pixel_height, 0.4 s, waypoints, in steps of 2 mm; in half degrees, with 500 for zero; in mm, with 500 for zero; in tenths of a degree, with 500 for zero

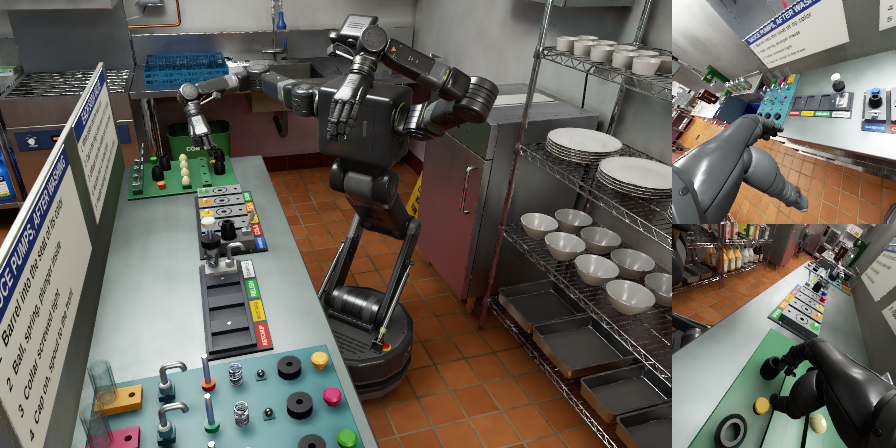R -458 719 1786, 20 98 6, 33 -1 -94, 36, tips 15 21 125, 24 72 126, 6 72 126, -10 40 66, -22 39 59. L 27 430 1228, 0 100 0, 50 0 86, 96, tips 15 12 123, 21 -106 124, 4 -106 125, -13 -107 122, -28 -104 102. Base. Camera 1705, 1 50 87, 100 -2 0

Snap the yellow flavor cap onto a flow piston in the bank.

R212154478501500498499t500500500i500500499m500500500r500500500l500500499 L343128638500500500500 B500500500
